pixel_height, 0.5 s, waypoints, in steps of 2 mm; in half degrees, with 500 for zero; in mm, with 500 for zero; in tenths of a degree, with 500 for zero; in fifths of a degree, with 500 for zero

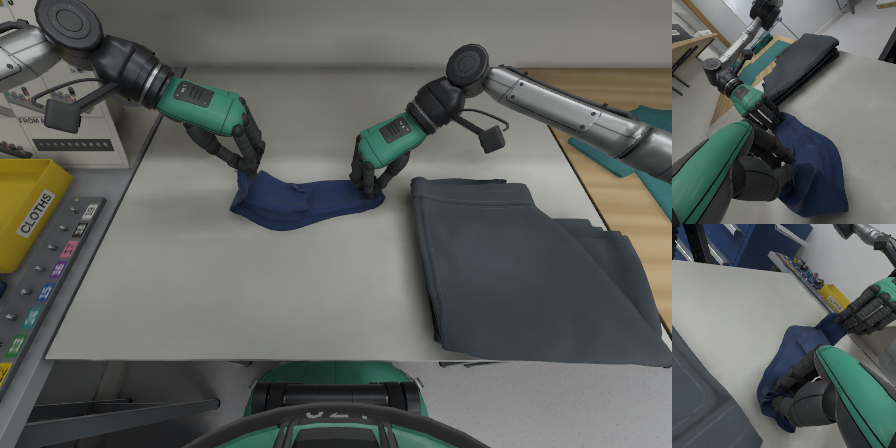R 66 394 304, -12 99 -4, -93 -12 -34, 0, tips 15 40 125, 21 53 126, 4 53 125, -13 47 122, -28 48 109. L -145 325 296, 15 99 -2, -99 15 6, 0, tips 17 -51 120, 24 -60 127, 4 -51 124, -12 -48 122, -28 -50 109. Base. Head 0 48. Camera 1211, 0 86 51, 100 0 0

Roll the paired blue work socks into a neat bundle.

R371189407499502500501t505540477i498476488m501488495r500500500l500500500 L270182428500500499500t502475485i496527488m500507496r500499500l500499500 B500500500 E500500
